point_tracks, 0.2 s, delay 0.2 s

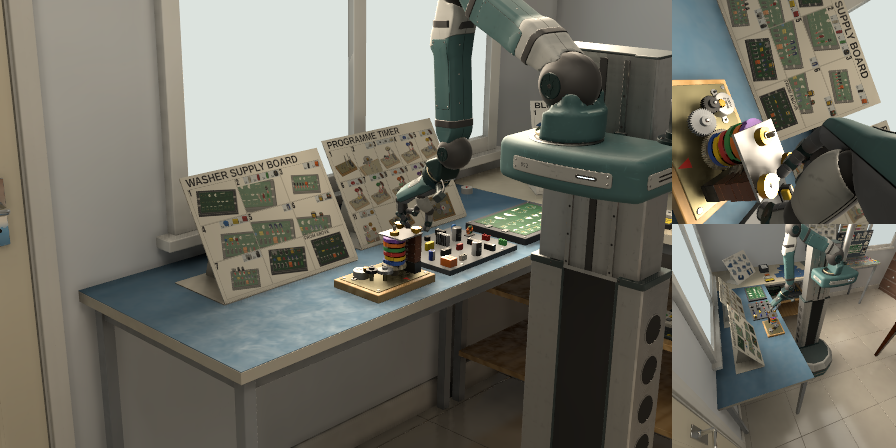R 188 2 2306, 17 80 57, -87 -15 47, 18, tips 16 23 124, 15 71 126, 6 43 74. Base. Camera 1625, -1 -95 -31
0: (408.8, 181.3, 2.238)
1: (423.1, 225.1, 2.297)
2: (408.1, 222.7, 2.316)
3: (0.016, 0.023, 0.124)
4: (0.015, 0.071, 0.126)
5: (0.006, 0.043, 0.074)
base: (0.000, 0.000, 0.000)

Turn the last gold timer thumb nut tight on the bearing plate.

0: (408.9, 181.1, 2.236)
1: (423.2, 225.0, 2.295)
2: (408.2, 222.6, 2.313)
3: (0.015, 0.023, 0.124)
4: (0.016, 0.070, 0.125)
